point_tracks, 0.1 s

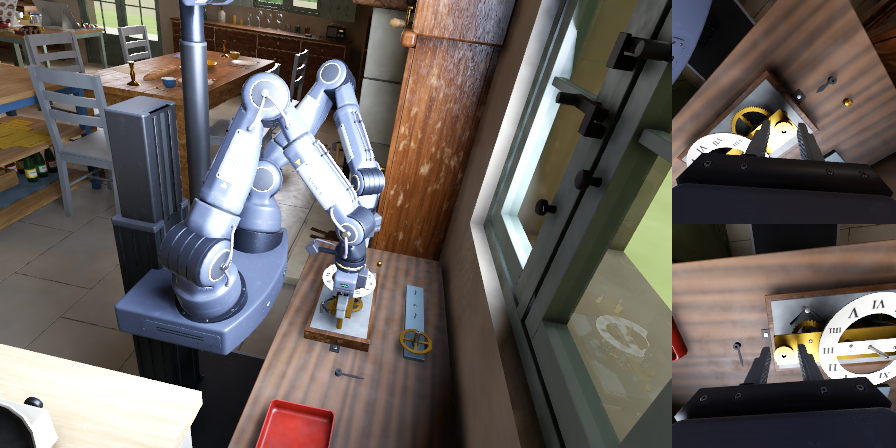R 14 195 968, -12 86 50, 18 -48 86, 38. L 55 83 1169, -12 86 50, 83 -19 53, 38. Base. Camera 750, 12 -86 -50
0: (347.9, 264.5, 0.908)
1: (339.0, 313.7, 0.943)
2: (343.0, 297.8, 0.993)
10: (360.7, 215.6, 1.109)
11: (362.4, 249.8, 1.184)
12: (346.2, 254.5, 1.154)
base: (0.000, 0.000, 0.000)

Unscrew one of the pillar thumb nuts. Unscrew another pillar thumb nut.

0: (348.0, 264.5, 0.908)
1: (340.3, 308.3, 0.959)
2: (341.7, 302.8, 0.976)
10: (360.7, 215.6, 1.109)
11: (357.2, 251.3, 1.174)
12: (351.5, 252.9, 1.163)
